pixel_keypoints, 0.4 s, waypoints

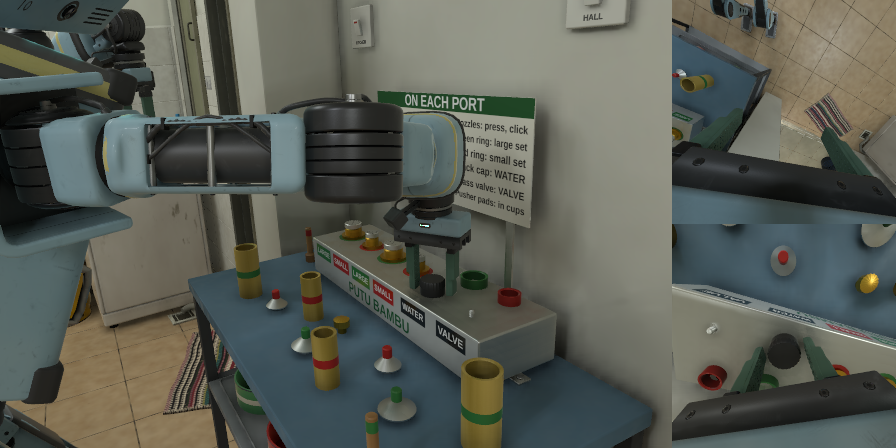R 157 97 853, 7 95 30, -83 -11 55, 53. L -441 -224 1186, 7 95 31, -66 -19 73, 110. Base. Camera 463, -7 -95 -30

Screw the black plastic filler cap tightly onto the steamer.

R594482499609591507581584492 L295268501294349500316353500 B500500500
